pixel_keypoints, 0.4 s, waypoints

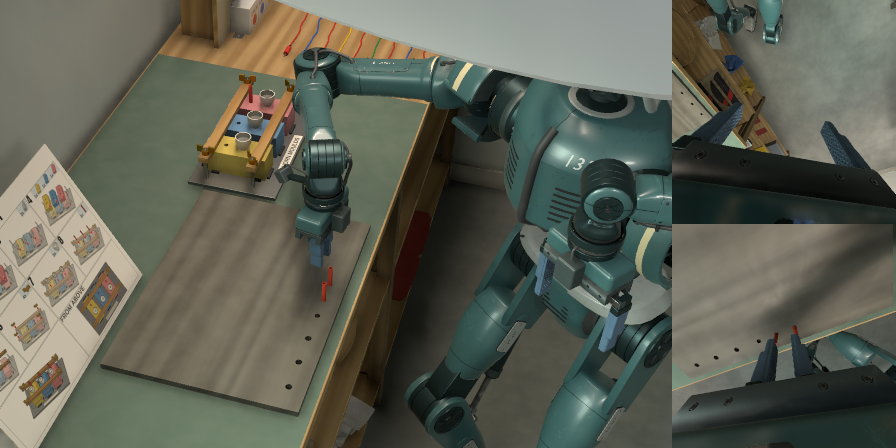R -26 52 1803, -4 75 66, 43 -59 69, 20. L 315 117 1379, -3 75 66, 57 56 -60, 110. Base. Camera 1336, 4 -75 -66

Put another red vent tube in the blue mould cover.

R490494496483583496493561497 L754531500 B500500500
